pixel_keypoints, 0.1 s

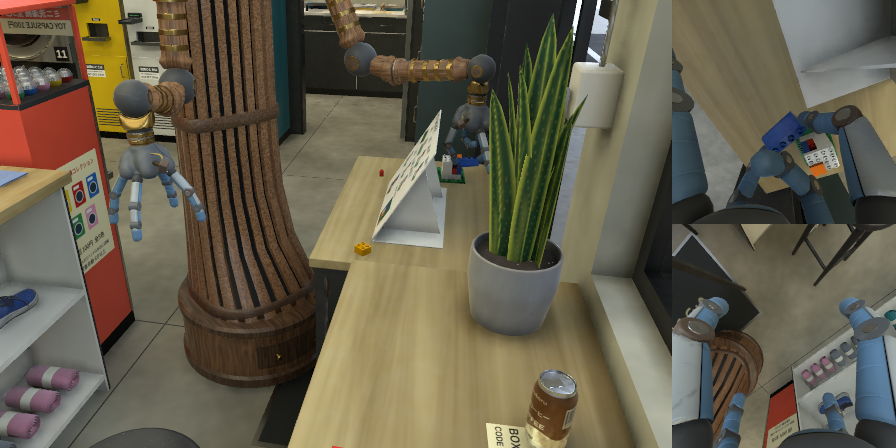R -432 -18 1344, 7 93 36, -99 2 12, 195, tips 0 -110 179, 109 0 179, 0 109 179, -109 0 179. L 420 -209 1774, -2 87 49, -98 8 -20, 60, tips 0 41 179, 153 0 151, 0 -39 179, 26 0 114. Base. Camera 1487, 0 -89 -45

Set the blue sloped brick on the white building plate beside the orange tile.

R312416500 L632344509618400507635396510t500497499i501500500m500505499r500500500 B500500500
